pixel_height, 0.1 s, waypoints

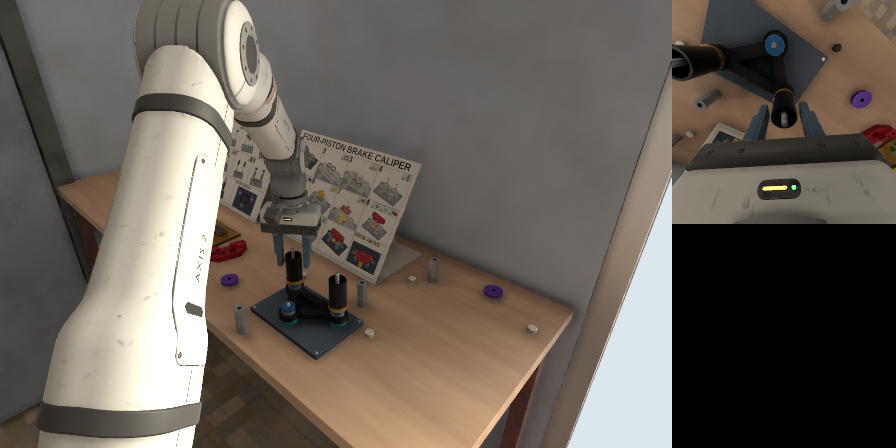R -93 475 734, 0 100 0, -99 0 15, 43. Base. Camera 571, -1 47 88, 100 1 0

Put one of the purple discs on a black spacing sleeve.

R293257102 B500500500
